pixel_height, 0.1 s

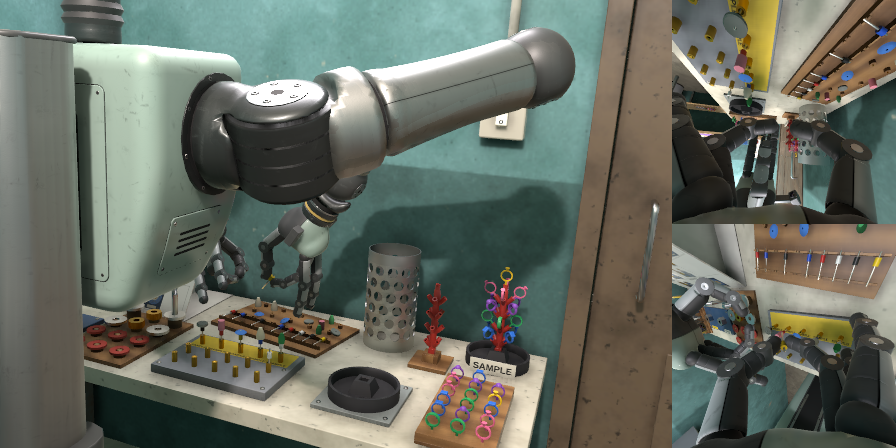R -94 347 1090, -49 83 26, 77 55 -31, 2, tips 0 -12 145, 23 79 145, 0 8 147, -23 78 145. L -160 371 1133, 63 76 -16, 24 1 97, 12, tips 0 16 128, 23 -102 129, 0 -14 131, -23 -102 129. Base. Camera 500, 1 22 98, 100 -5 0

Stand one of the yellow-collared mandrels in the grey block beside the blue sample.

R279288143487518480498t500510495i500500500m500487494r500500500 L235280121501474517499t500500500i500500500m500499500r500500500 B500500500
